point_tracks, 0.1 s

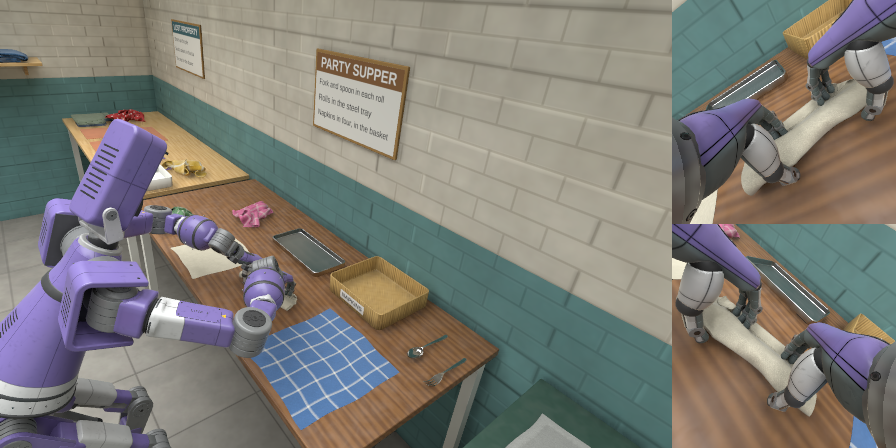R -207 256 1460, -14 85 51, 47 -40 79, 60, tips 15 9 124, 21 84 126, 4 84 125, -13 84 122. L -296 215 1523, 0 91 41, -79 25 -56, 55, tips 15 -12 125, 21 -82 126, 4 -82 125, -13 -83 122. Base. Camera 937, 7 -88 -46
0: (279.1, 268.5, 1.399)
1: (270.0, 301.4, 1.429)
2: (283.2, 289.4, 1.491)
3: (0.015, 0.009, 0.124)
4: (0.021, 0.084, 0.126)
5: (0.004, 0.084, 0.125)
6: (-0.013, 0.084, 0.122)
10: (252.5, 252.4, 1.474)
11: (245.9, 284.5, 1.502)
12: (264.2, 277.7, 1.544)
13: (0.015, -0.012, 0.125)
14: (0.021, -0.082, 0.126)
15: (0.004, -0.082, 0.125)
16: (-0.013, -0.083, 0.122)
base: (0.000, 0.000, 0.000)

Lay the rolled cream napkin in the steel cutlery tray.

0: (279.1, 268.5, 1.399)
1: (270.2, 301.2, 1.430)
2: (283.0, 289.6, 1.491)
3: (0.015, 0.011, 0.124)
5: (0.004, 0.082, 0.125)
6: (-0.013, 0.082, 0.122)
10: (252.5, 252.5, 1.474)
11: (246.2, 284.4, 1.503)
12: (263.8, 277.8, 1.543)
13: (0.015, -0.014, 0.125)
14: (0.021, -0.080, 0.126)
15: (0.004, -0.080, 0.125)
16: (-0.013, -0.081, 0.122)
